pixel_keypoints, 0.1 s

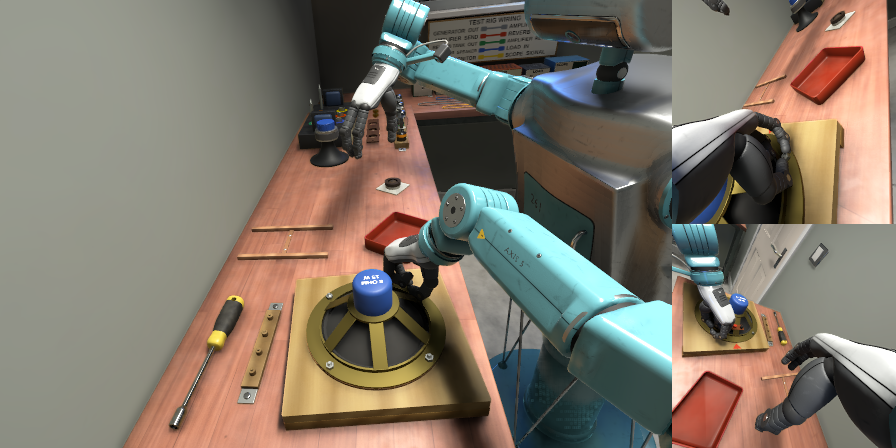R 73 -154 699, 10 84 53, -76 40 -50, 81, tips 15 -1 124, 21 94 126, 4 95 126. L 123 115 612, 10 84 53, 72 31 -63, 0, tips 12 -38 106, 25 -55 108, 6 -44 75. Base. Camera 1310, -10 -84 -53

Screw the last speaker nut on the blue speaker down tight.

R534280500556366502517391498t500500500i500500500m500501500 L572513500t496503500i504498499m500500500 B500500500
